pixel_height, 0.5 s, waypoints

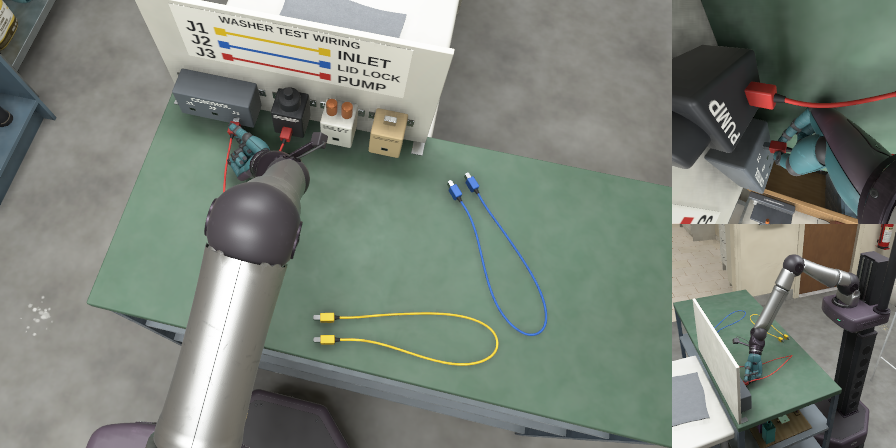R -203 940 553, -64 4 77, 1 100 -4, 3, tips 13 34 124, 16 59 126, 7 45 62, -10 44 56, -22 42 51. Base. Camera 987, 0 94 35, 100 0 0

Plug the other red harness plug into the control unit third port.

R236129050500500500497t503520493i503481492m500500501r500499500l501500501
